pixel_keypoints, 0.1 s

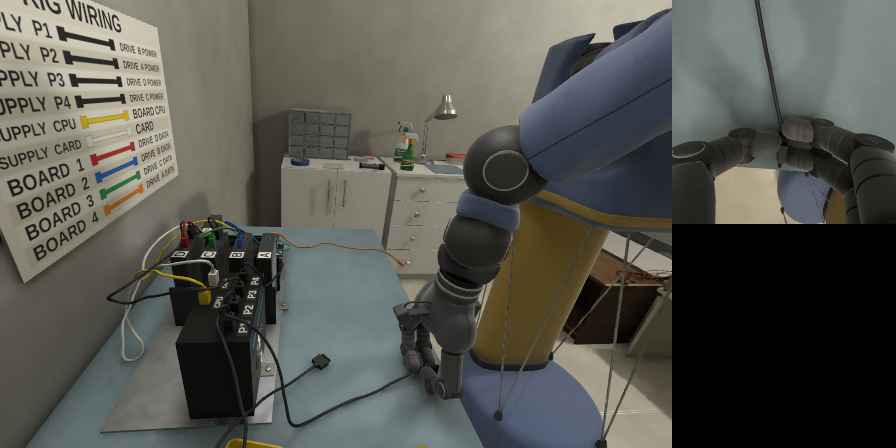R 146 247 507, -12 87 48, -18 -50 85, 1, tips 0 -14 158, 15 7 161, -15 11 160. Base. Camera 1231, 7 -91 -41

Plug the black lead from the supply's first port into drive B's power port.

R605641500591737475579697523t500485500i500519499m500517500 B500500500
